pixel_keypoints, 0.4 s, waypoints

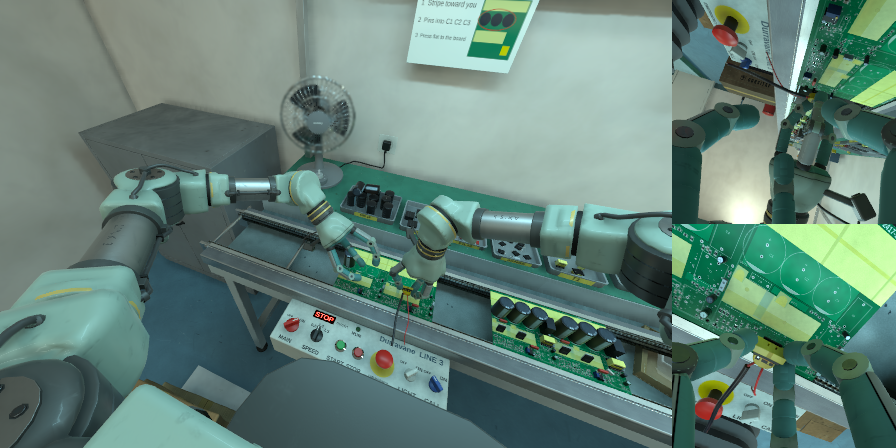R 196 166 646, -3 73 68, 94 25 -23, 16, tips 0 -32 146, 7 4 146, -7 4 146. L 67 102 606, 63 77 11, -8 -9 99, 52, tips 0 41 147, 26 -15 147, -26 -15 147. Base. Head 22 42. Camera 681, 3 -73 -68

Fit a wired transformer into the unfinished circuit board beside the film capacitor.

R594558484576598488584607484t500512496i487493492m512491491 L494508488523560480532565510t500490499i491505498m509505498 B500500500 E500500
